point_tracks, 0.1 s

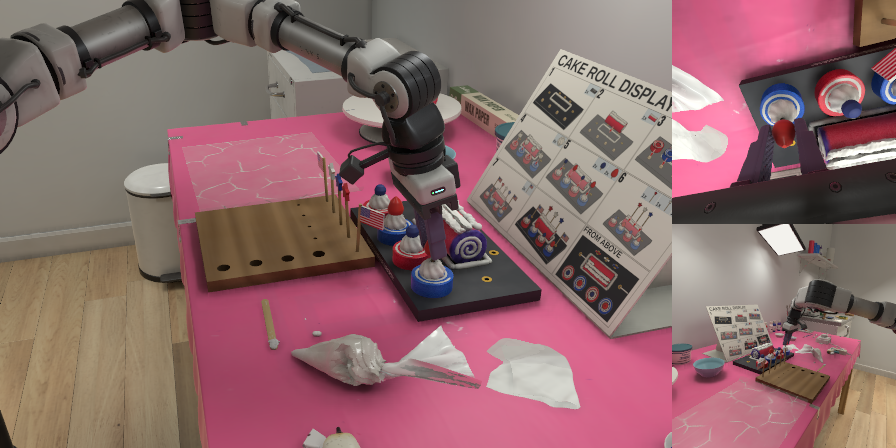R 129 26 884, 22 84 50, -26 -44 86, 24. Base. Camera 1280, -1 -89 -46
0: (417.9, 162.9, 0.824)
1: (438.3, 250.4, 0.865)
2: (425.6, 235.0, 0.903)
base: (0.000, 0.000, 0.000)

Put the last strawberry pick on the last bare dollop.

0: (417.6, 169.6, 0.829)
1: (437.3, 255.7, 0.871)
2: (425.8, 241.5, 0.905)
base: (0.000, 0.000, -0.001)
